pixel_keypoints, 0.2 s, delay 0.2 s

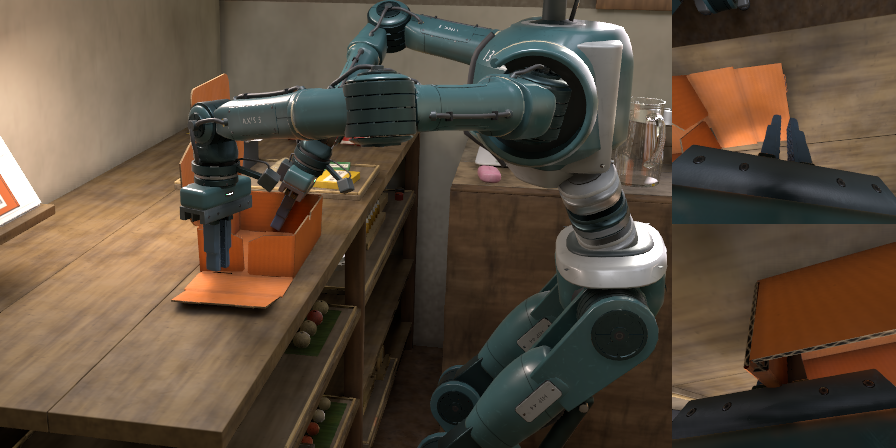R -108 -5 1799, -44 83 34, -18 28 -94, 9. L -176 54 1411, -2 96 29, -53 24 -81, 10. Base. Camera 552, 1 -96 -30

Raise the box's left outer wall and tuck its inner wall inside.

R470423502443499500440504503 L368499489368619491372611487 B500500500
